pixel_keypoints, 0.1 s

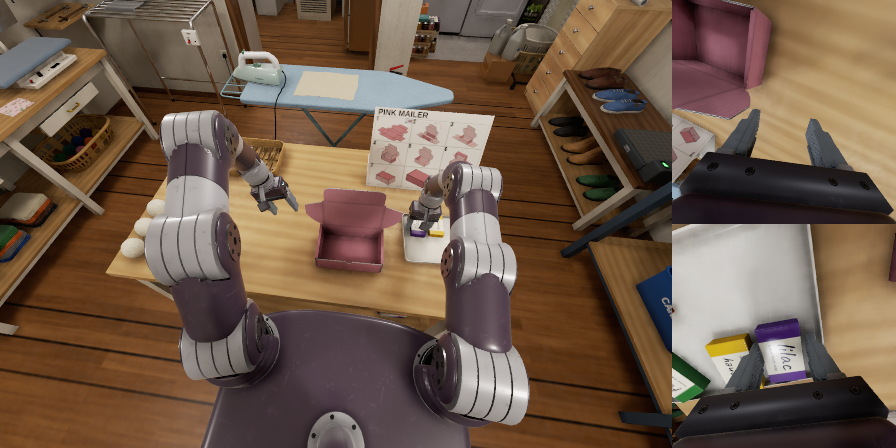R 300 9 972, 0 53 84, -99 -11 7, 57. L -166 -52 854, 30 50 81, -95 14 26, 65. Base. Camera 845, 0 -54 -84

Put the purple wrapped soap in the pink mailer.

R589474500589504500570500499 B500500500
